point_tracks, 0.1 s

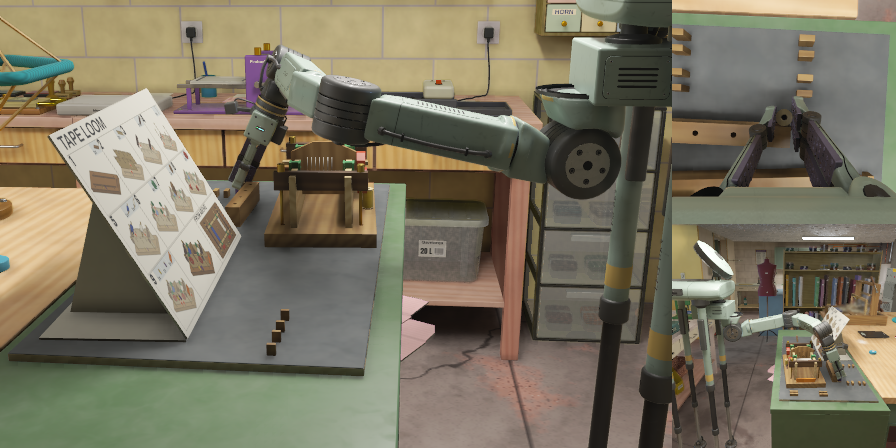R -193 -92 1620, -41 86 29, 6 -29 95, 18. Base. Camera 1306, 0 -96 -29
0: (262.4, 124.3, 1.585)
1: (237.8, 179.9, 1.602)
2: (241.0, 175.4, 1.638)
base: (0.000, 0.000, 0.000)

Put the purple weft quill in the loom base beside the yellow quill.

0: (262.3, 120.8, 1.583)
1: (238.0, 176.1, 1.603)
2: (240.6, 172.5, 1.633)
